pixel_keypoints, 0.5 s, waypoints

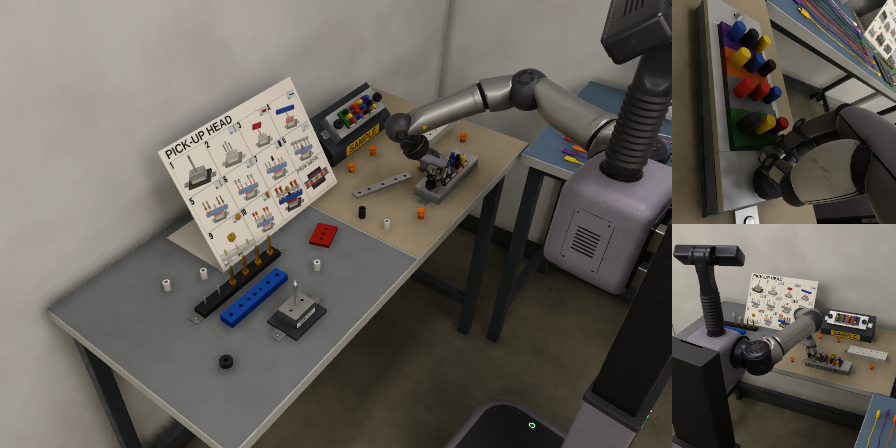R 245 -108 1563, 1 75 66, 99 -9 8, 0, tips 25 42 97, 19 51 104, 5 52 104, -9 36 49. Base. Camera 1833, 0 -76 -65

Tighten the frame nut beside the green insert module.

R598378499580439497606436500t484464507i501514501m501512501r500498506 B500500501
